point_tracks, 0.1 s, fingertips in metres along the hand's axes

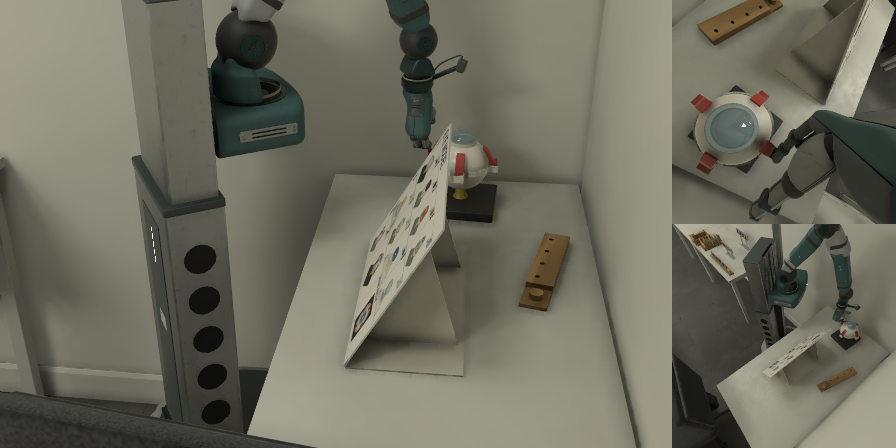R 193 -173 1902, 20 43 88, -24 89 -38, 41, tips 15 -12 123, 20 47 121, 5 40 64. Base. Camera 887, -2 -88 -47
0: (418.5, 111.7, 1.797)
1: (428.1, 130.1, 1.914)
2: (422.3, 154.4, 1.891)
3 thumb: (0.015, -0.012, 0.123)
4 index: (0.020, 0.047, 0.121)
5 middle: (0.005, 0.040, 0.064)
base: (0.000, 0.000, 0.000)

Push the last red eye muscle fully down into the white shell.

0: (418.3, 115.9, 1.803)
1: (428.8, 134.1, 1.919)
2: (422.5, 158.5, 1.896)
4 index: (0.020, 0.047, 0.122)
